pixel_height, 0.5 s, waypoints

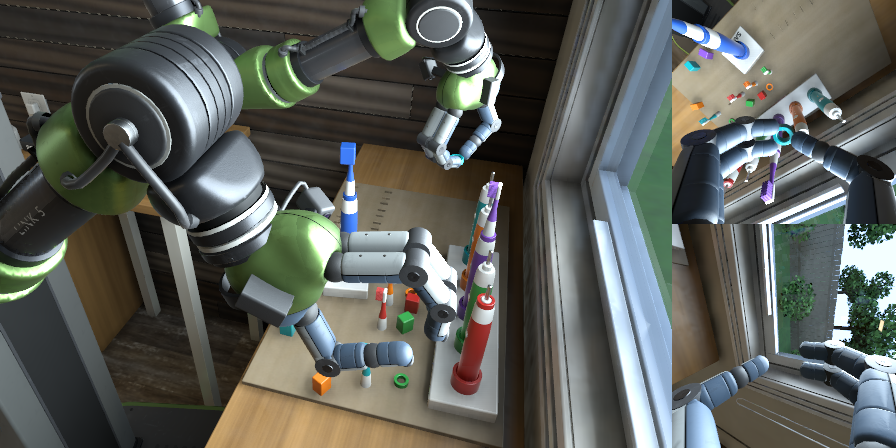R 69 282 242, 88 43 -20, 42 -90 -5, 29, tips 0 -24 129, 12 23 131, -12 23 131. L 175 366 644, 0 100 0, 85 0 53, 12, tips 0 16 129, 12 -13 131, -12 -13 130. Base. Camera 623, 1 60 80, 100 -1 0

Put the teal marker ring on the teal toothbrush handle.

R428341341500500501501t500500500i500500500m500500500 L494167219500493499488t500498499i500502499m500502499 B500500500
